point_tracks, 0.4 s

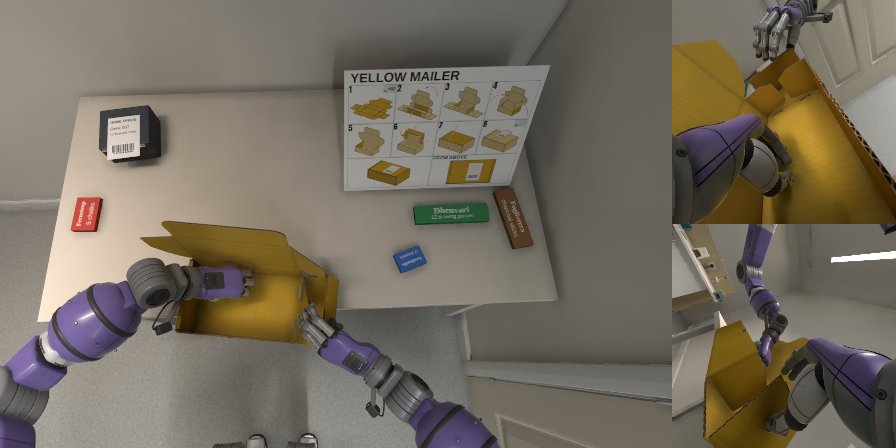R -33 197 811, -43 -52 73, -72 -30 -63, 62, tips 14 8 125, 21 85 125, 4 85 125, -13 85 122. L -229 155 901, -2 26 96, -99 15 -6, 11, tips 15 -35 122, 21 -59 123, 4 -63 124, -12 -66 122. Base. Camera 1721, 1 -32 -95
0: (345.2, 365.7, 0.723)
1: (333.1, 322.2, 0.837)
2: (303.3, 316.5, 0.785)
3: (0.014, 0.008, 0.125)
4: (0.021, 0.085, 0.125)
5: (0.004, 0.085, 0.125)
6: (-0.013, 0.085, 0.122)
10: (220.5, 285.2, 0.785)
11: (227.3, 292.2, 0.900)
12: (240.8, 290.0, 0.902)
13: (0.015, -0.035, 0.122)
14: (0.021, -0.059, 0.123)
15: (0.004, -0.063, 0.124)
16: (-0.012, -0.066, 0.122)
base: (0.000, 0.000, 0.000)

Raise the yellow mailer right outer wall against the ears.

0: (336.9, 341.0, 0.719)
1: (315.8, 314.3, 0.836)
2: (286.2, 309.1, 0.783)
3: (0.015, 0.010, 0.125)
4: (0.021, 0.084, 0.126)
10: (221.2, 286.5, 0.798)
11: (225.3, 293.9, 0.912)
12: (242.6, 291.1, 0.915)
13: (0.015, -0.030, 0.124)
14: (0.021, -0.065, 0.125)
15: (0.004, -0.064, 0.124)
16: (-0.012, -0.065, 0.122)
